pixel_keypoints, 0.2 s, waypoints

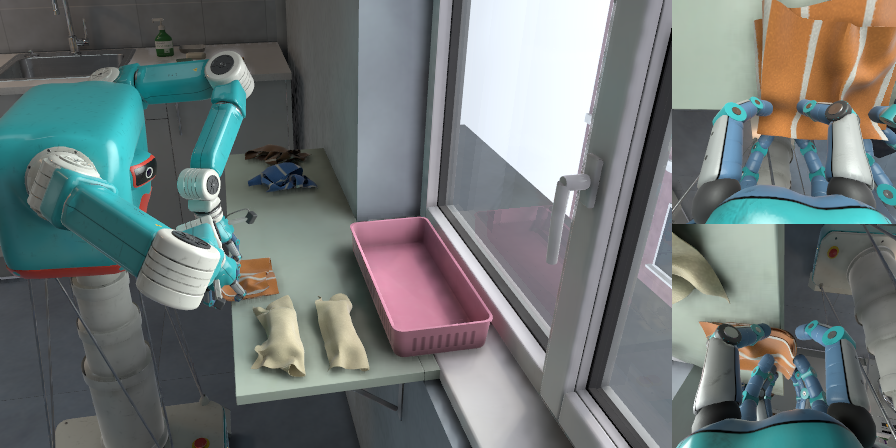R -236 145 1322, 9 57 82, -85 -38 36, 41, tips 0 -28 123, 26 0 123, 0 26 122, -25 0 123. L -255 96 1416, 17 84 51, 81 17 -56, 40, tips 0 28 123, 25 0 123, 0 -26 123, -25 0 123. Base. Camera 768, -1 -88 -47

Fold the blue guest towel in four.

R377555499405610496376587501t500493500i509500500m500509500r490500500 L375493501401564496377554503t500508500i510500500m500491500r490500500 B500500500
